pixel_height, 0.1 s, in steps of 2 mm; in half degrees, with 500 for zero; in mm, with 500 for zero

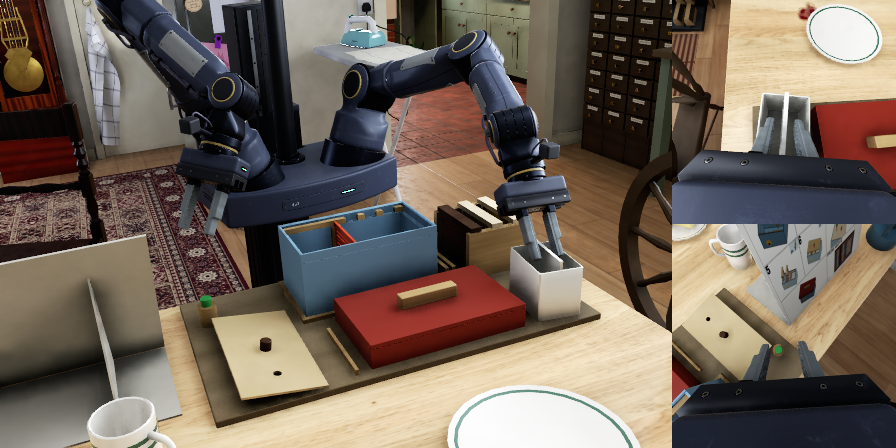R -259 414 1025, -31 83 -46, -90 -10 42, 40. L 311 495 1006, 12 79 -60, -98 0 -20, 28. Camera 1364, -3 39 92, 100 7 0

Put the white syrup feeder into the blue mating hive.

R196224475 L545251434500500500472
